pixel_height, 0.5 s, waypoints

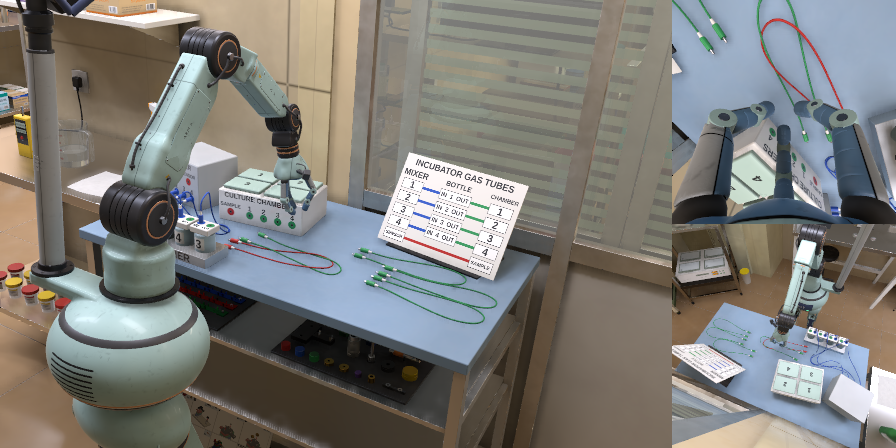R -70 756 1744, 17 98 -3, -99 17 -2, 27, tips 0 -21 147, 19 11 147, -19 10 147. Base. Camera 897, 2 42 91, 100 -5 0

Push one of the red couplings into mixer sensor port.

R329238083503524514488t500504499i495497499m505498499
